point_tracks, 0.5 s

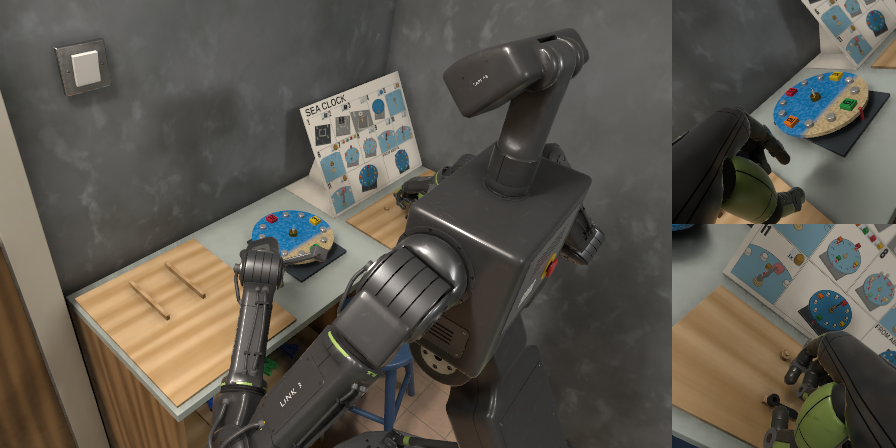R 196 -28 1438, -15 76 64, -73 -52 44, 13, tips 17 27 107, 17 67 108, 6 43 74, -10 40 66, -21 39 60. L -122 103 1104, 8 56 82, 28 78 -56, 15, tips 15 -26 124, 15 -68 125, 6 -43 74, -10 -41 66, -22 -39 60. Base. Camera 864, 9 -79 -61
0: (419.0, 176.5, 1.361)
1: (412.7, 215.8, 1.431)
2: (403.1, 209.5, 1.445)
3: (0.017, 0.027, 0.107)
4: (0.017, 0.067, 0.108)
5: (0.006, 0.043, 0.074)
6: (-0.010, 0.040, 0.066)
7: (-0.021, 0.039, 0.060)
10: (265.2, 241.8, 1.005)
11: (277.8, 279.8, 1.094)
12: (274.2, 265.9, 1.114)
13: (0.015, -0.026, 0.124)
14: (0.015, -0.068, 0.125)
15: (0.006, -0.043, 0.074)
16: (-0.010, -0.041, 0.066)
17: (-0.022, -0.039, 0.060)
base: (0.000, 0.000, 0.000)

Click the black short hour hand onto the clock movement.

0: (417.7, 180.5, 1.369)
1: (411.6, 219.5, 1.438)
2: (402.0, 213.1, 1.453)
4: (0.018, 0.067, 0.108)
5: (0.006, 0.044, 0.074)
10: (265.1, 241.7, 1.005)
11: (277.8, 279.7, 1.095)
12: (274.1, 265.9, 1.114)
14: (0.015, -0.067, 0.126)
15: (0.006, -0.044, 0.074)
16: (-0.010, -0.041, 0.065)
